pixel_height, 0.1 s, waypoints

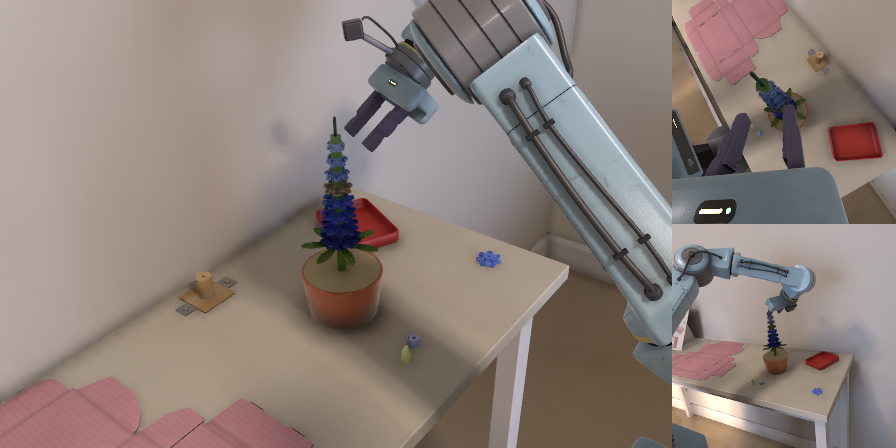R 9 393 862, -70 64 -33, -43 -1 90, 40. Camera 665, -2 53 85, 100 4 0

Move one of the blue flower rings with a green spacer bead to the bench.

R348129272500500499500
